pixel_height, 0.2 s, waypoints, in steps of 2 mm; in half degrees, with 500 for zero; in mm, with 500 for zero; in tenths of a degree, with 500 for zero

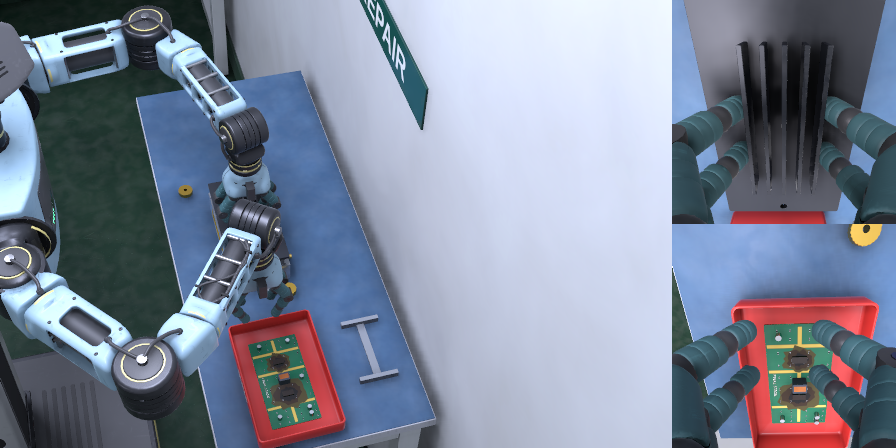R -89 1450 1027, 0 100 0, 96 0 27, 36, tips 19 -26 131, 19 26 131, -19 26 131, -19 -26 131. L -119 1465 1247, -1 100 0, 96 1 27, 45, tips 19 31 130, 19 -31 131, -19 -30 131, -19 31 131. Base. Camera 2349, 2 77 64, 100 -3 0

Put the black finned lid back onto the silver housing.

R257304450499499500499i500500500m500500500r500500500 L246215440500500500485t500485496i500524493m500524493r500475493 B500500500
